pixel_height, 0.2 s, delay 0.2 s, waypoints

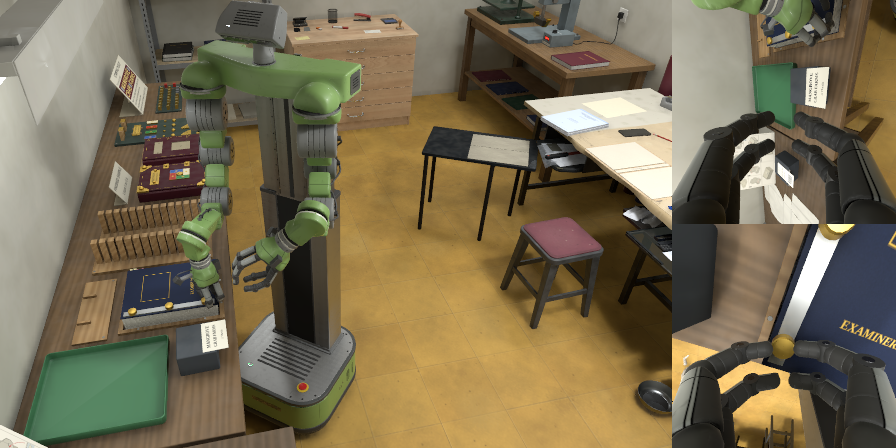R -400 1161 1220, 4 100 3, -56 0 83, 19, tips 19 -18 130, 18 17 130, -18 12 128, -18 -12 128. L -251 930 1050, -73 67 -13, 66 75 12, 20, tips 18 18 147, 18 -18 146, -18 -18 146, -18 18 147. Base. Camera 1208, -1 58 81, 100 1 0

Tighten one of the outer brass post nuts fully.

R210298046500510500484t500516489i500475482m500481487r500519487 L242278278500500500499t500500500i500500501m500500501r500501500 B500500500
